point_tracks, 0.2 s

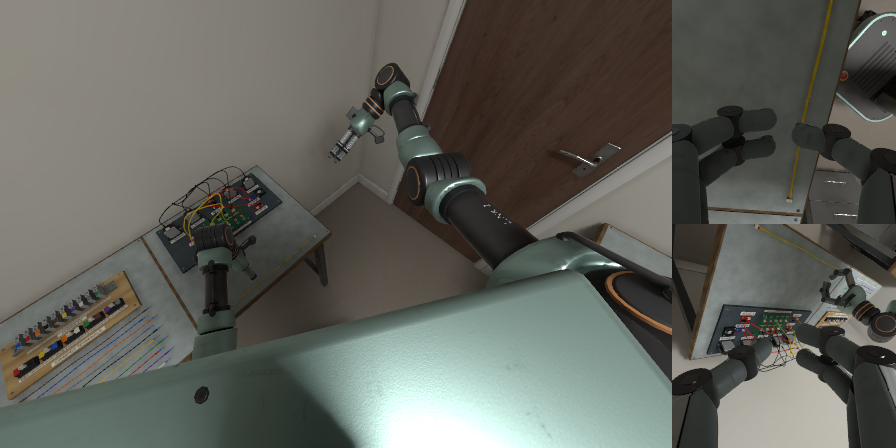R 0 -213 686, -63 64 45, -11 49 -86, 19, tips 0 -19 146, 12 17 147, -12 17 147. L -301 156 761, 0 51 86, 75 57 -34, 11, tips 0 14 130, 12 -13 130, -12 -13 130. Base. Camera 812, 0 -51 -86
0: (361.5, 120.4, 0.632)
1: (335.6, 152.1, 0.702)
2: (334.1, 154.9, 0.669)
3: (0.000, -0.019, 0.146)
4: (0.012, 0.017, 0.147)
5: (-0.012, 0.017, 0.147)
10: (232.2, 255.3, 0.657)
11: (249.0, 271.9, 0.755)
12: (243.5, 266.1, 0.766)
13: (0.000, 0.014, 0.130)
14: (0.012, -0.013, 0.130)
15: (-0.012, -0.013, 0.130)
base: (0.000, 0.000, 0.000)

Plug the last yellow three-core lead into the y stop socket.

0: (360.1, 120.3, 0.631)
1: (334.4, 152.1, 0.702)
2: (332.8, 155.0, 0.668)
3: (0.000, -0.020, 0.146)
4: (0.012, 0.018, 0.147)
10: (231.1, 255.7, 0.657)
11: (248.2, 272.1, 0.756)
12: (242.7, 266.3, 0.766)
14: (0.012, -0.013, 0.131)
15: (-0.012, -0.013, 0.131)
base: (-0.006, -0.031, -0.047)
